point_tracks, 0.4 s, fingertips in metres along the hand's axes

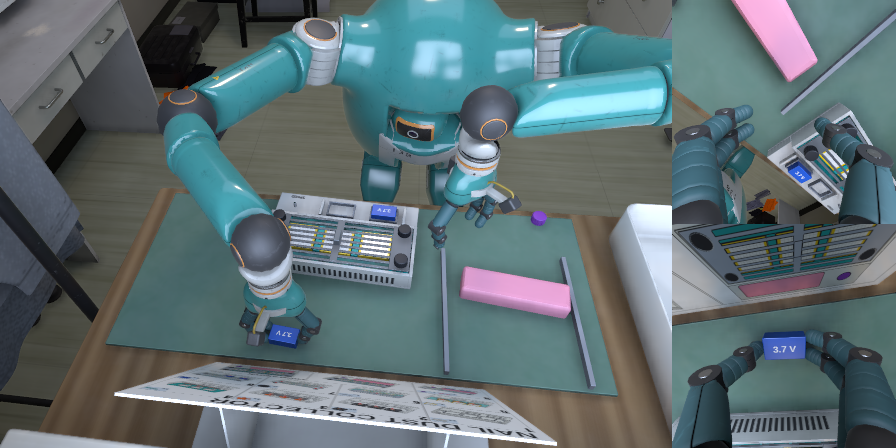R -83 175 763, 4 65 76, -98 -13 17, 44, tips 0 -30 146, 12 31 147, -12 31 147. L 206 7 800, 3 65 76, -80 47 -37, 68, tips 0 43 145, 12 -42 147, -12 -42 147. Base. Camera 1519, -3 -65 -76
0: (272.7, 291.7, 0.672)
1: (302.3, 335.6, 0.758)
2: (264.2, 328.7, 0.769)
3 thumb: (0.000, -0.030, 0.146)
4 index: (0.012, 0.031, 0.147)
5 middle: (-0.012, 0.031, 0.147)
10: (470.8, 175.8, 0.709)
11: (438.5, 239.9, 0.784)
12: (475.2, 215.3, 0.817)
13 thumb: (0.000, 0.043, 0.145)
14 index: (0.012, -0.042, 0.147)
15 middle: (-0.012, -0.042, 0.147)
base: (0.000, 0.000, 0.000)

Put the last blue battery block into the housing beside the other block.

0: (272.8, 291.9, 0.673)
1: (296.6, 334.7, 0.760)
2: (269.8, 329.9, 0.767)
3 thumb: (0.000, -0.002, 0.135)
4 index: (0.012, 0.008, 0.140)
5 middle: (-0.012, 0.007, 0.140)
10: (525.1, 202.8, 0.676)
11: (499.4, 274.4, 0.741)
12: (509.9, 233.7, 0.793)
